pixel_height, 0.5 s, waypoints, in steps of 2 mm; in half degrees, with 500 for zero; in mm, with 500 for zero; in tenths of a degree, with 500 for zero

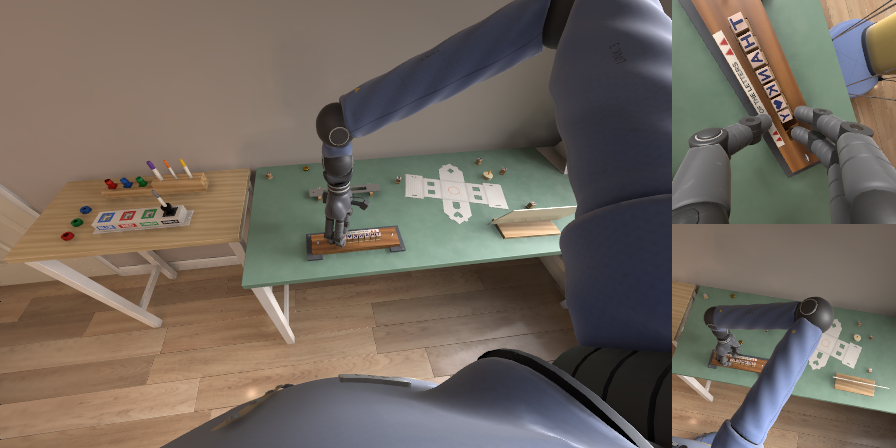R 14 636 464, 4 99 -12, -39 -10 -92, 27, tips 0 -27 176, 15 23 178, -15 21 178. Base. Camera 1483, 0 78 62, 100 0 0

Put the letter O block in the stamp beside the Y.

R330219438500500500497t500503500i500500500m500500500 B500500500
